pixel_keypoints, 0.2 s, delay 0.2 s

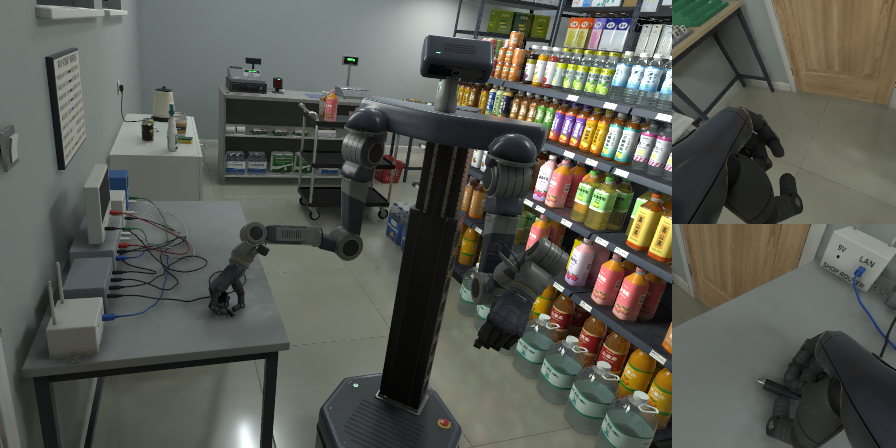R -293 250 1329, 13 99 9, -79 15 -59, 7, tips 17 31 105, 18 63 106, 6 43 73, -10 40 65, -21 39 59. L 310 258 1054, -40 78 48, 46 -28 84, 10, tips 18 -29 106, 18 -65 108, 6 -44 74, -10 -40 66, -21 -39 60. Base. Camera 752, 10 -92 -37

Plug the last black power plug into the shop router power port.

R387576504400637505388642502t500501501i500497502m500500501r500500501l500500501 L671617500642668503638680497t500501500i500500500m500500500r500500500l500500500 B500500500
